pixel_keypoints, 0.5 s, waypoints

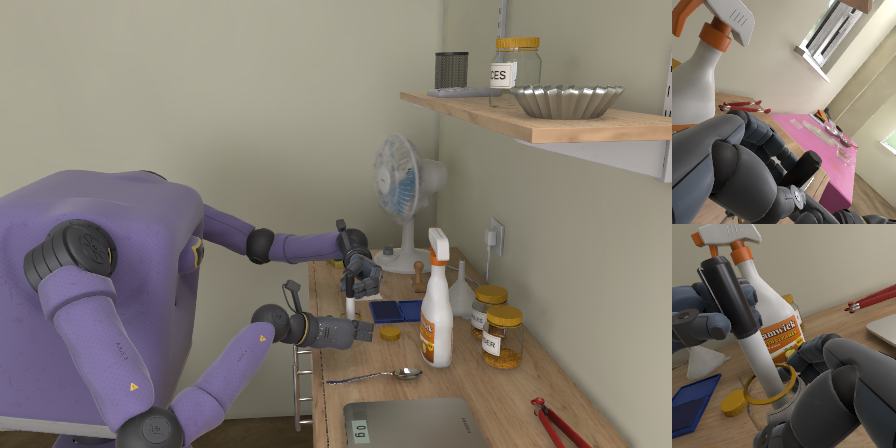R 31 217 1161, 31 26 91, 94 8 -34, 45, tips 17 9 106, 26 69 107, 7 69 107. L 33 129 1144, -50 47 -73, -86 -16 49, 14, tips 17 -25 105, 26 -54 106, 7 -54 106. Camera 597, -2 -96 -27

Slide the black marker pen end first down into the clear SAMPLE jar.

R495648501502653498526658502t501543486i500471489m500484496 L542559503511603501519606507t501498500i500501499m500500500
